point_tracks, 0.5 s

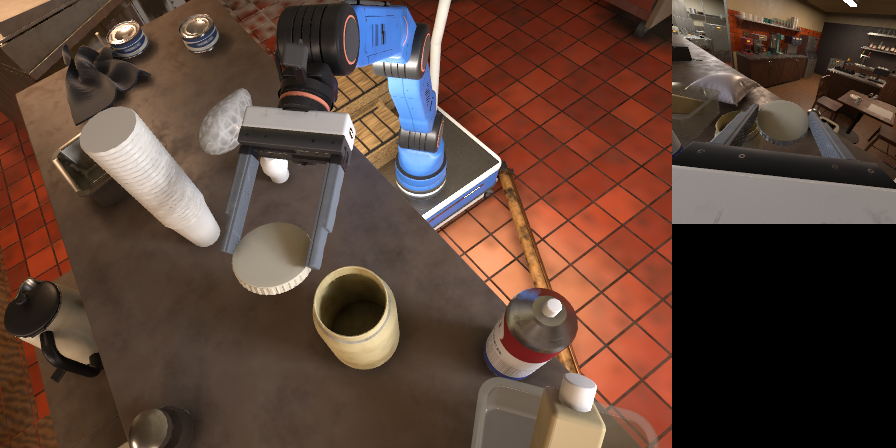R -74 30 479, -19 96 -20, -96 -14 25, 93. Camera 1791, -16 -48 -86
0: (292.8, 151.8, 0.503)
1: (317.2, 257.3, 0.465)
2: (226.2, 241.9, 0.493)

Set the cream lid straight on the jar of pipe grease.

0: (321.1, 181.0, 0.486)
1: (382.0, 276.8, 0.450)
2: (288.5, 290.9, 0.459)
